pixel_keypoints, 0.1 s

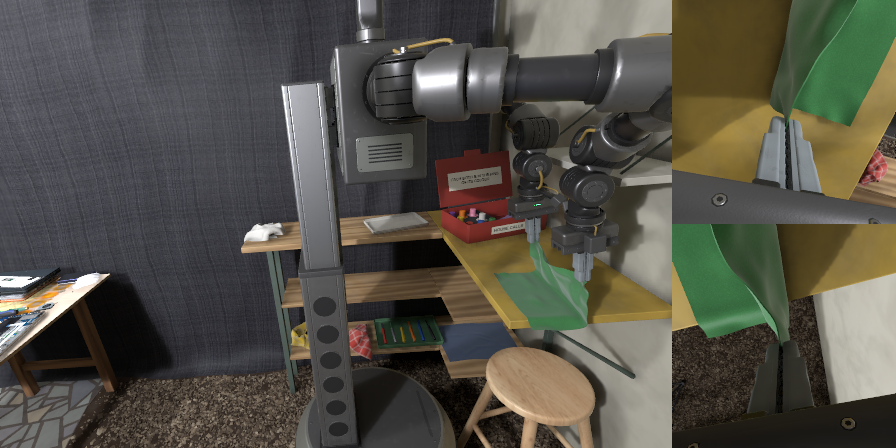R 547 113 768, 22 91 35, 98 -21 -8, 2. L 547 38 961, 22 91 35, -98 21 7, 2. Base. Camera 548, -8 -93 -36

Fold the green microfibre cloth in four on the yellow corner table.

R743503500738577500746575501 L692460501691521501696520502 B500500500
